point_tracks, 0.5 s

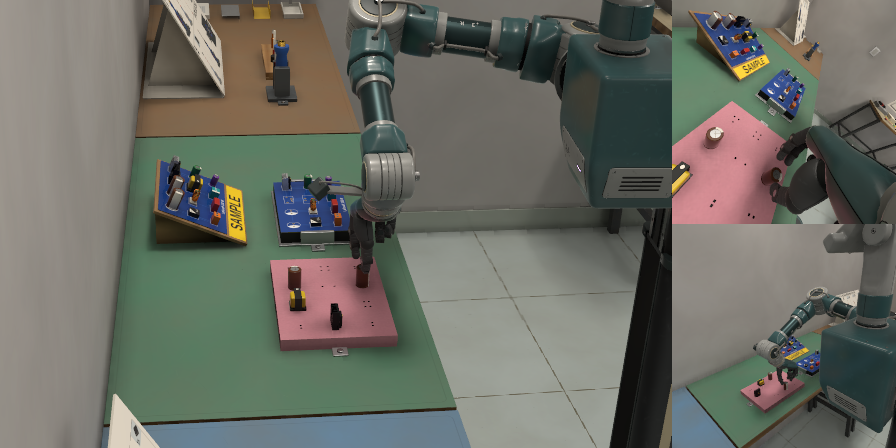R 44 56 1830, -3 89 46, -12 -46 88, 32, tips 14 23 124, 24 70 125, 6 70 125, -10 40 66, -22 39 60. Base. Camera 954, 3 -89 -46
0: (365.0, 190.9, 1.775)
1: (364.3, 264.8, 1.807)
2: (360.0, 249.5, 1.852)
3: (0.014, 0.023, 0.124)
4: (0.024, 0.070, 0.125)
5: (0.006, 0.070, 0.125)
6: (-0.010, 0.040, 0.066)
7: (-0.022, 0.039, 0.060)
base: (0.000, 0.000, 0.000)

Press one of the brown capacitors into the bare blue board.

0: (364.1, 199.5, 1.782)
1: (363.1, 271.7, 1.818)
2: (359.4, 258.7, 1.856)
3: (0.015, 0.027, 0.124)
4: (0.024, 0.065, 0.125)
5: (0.006, 0.065, 0.125)
6: (-0.010, 0.040, 0.065)
7: (-0.021, 0.039, 0.059)
